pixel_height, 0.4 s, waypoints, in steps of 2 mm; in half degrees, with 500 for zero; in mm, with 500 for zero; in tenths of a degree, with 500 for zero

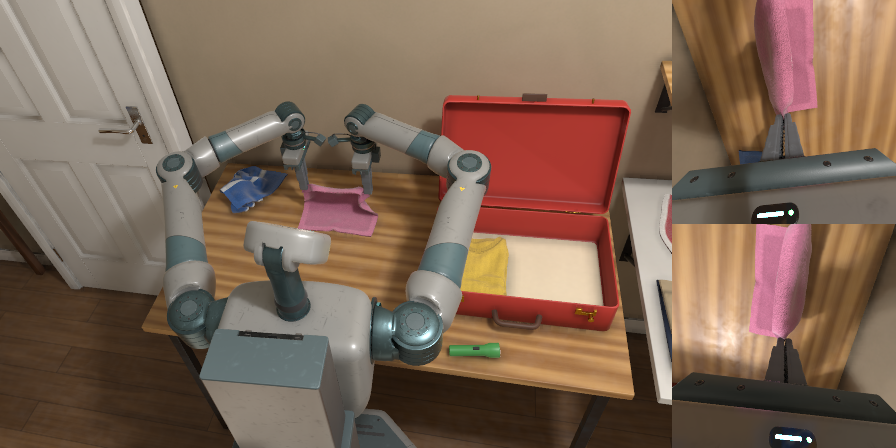R -36 1173 1269, 1 100 3, 22 -3 97, 2. L -233 1173 1314, 0 100 3, -22 3 -97, 4. Base. Camera 2050, -8 72 69, 99 11 0

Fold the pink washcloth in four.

R368196429521500496499 L303192429521500495498 B500500500
